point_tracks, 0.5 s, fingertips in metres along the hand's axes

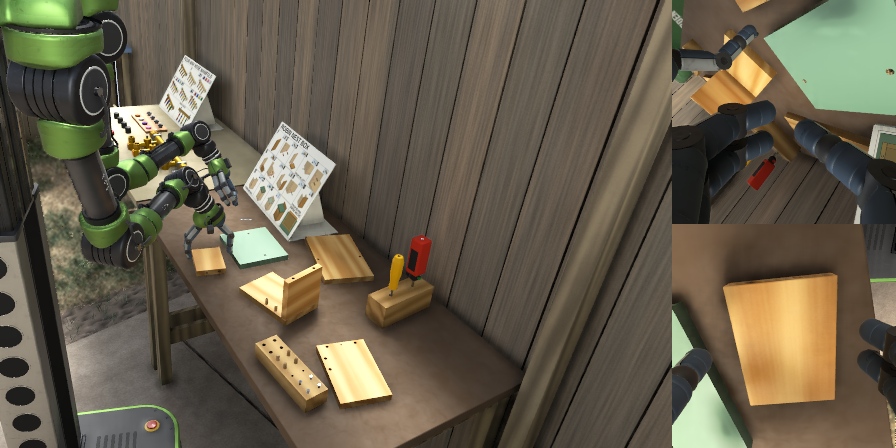R -374 79 1592, -10 87 48, -94 8 -34, 100, tips 0 -59 145, 12 58 146, -12 58 147. L -326 -74 1689, 42 88 -23, 26 13 96, 13, tips 0 16 145, 12 -14 147, -12 -14 147. Base. Camera 1781, 11 -87 -48
0: (208.1, 213.8, 1.535)
1: (228.9, 247.8, 1.612)
2: (187.5, 251.6, 1.571)
3 thumb: (0.000, -0.059, 0.145)
4 index: (0.012, 0.058, 0.146)
5 middle: (-0.012, 0.058, 0.147)
10: (217.1, 166.7, 1.717)
11: (233.5, 200.2, 1.705)
12: (228.8, 198.4, 1.673)
13 thumb: (0.000, 0.016, 0.145)
14 index: (0.012, -0.014, 0.147)
15 middle: (-0.012, -0.014, 0.147)
base: (0.000, 0.000, 0.000)

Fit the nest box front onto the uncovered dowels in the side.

0: (208.0, 219.4, 1.541)
1: (228.8, 252.7, 1.620)
2: (187.7, 256.9, 1.578)
3 thumb: (0.000, -0.060, 0.145)
5 middle: (-0.012, 0.058, 0.146)
10: (217.1, 166.7, 1.716)
11: (233.4, 200.3, 1.704)
12: (228.8, 198.4, 1.672)
13 thumb: (0.000, 0.015, 0.146)
